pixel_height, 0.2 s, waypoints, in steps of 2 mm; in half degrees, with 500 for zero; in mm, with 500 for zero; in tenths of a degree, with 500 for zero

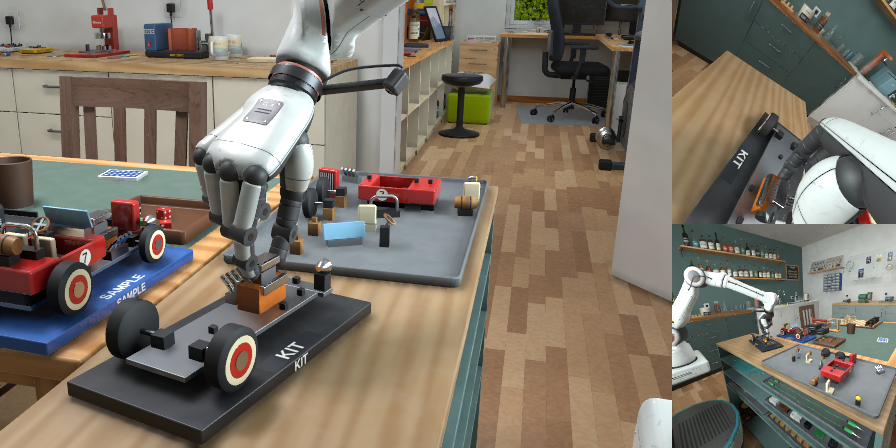R -80 292 798, -6 100 2, -51 -1 -86, 18, tips 21 39 176, 23 93 177, 9 64 89, -14 61 79, -31 60 72. Base. Camera 1137, 0 30 95, 100 -1 0

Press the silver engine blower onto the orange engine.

R264273413500499499485t504536488i504466488m500500500r500500499l501500500 B500500500
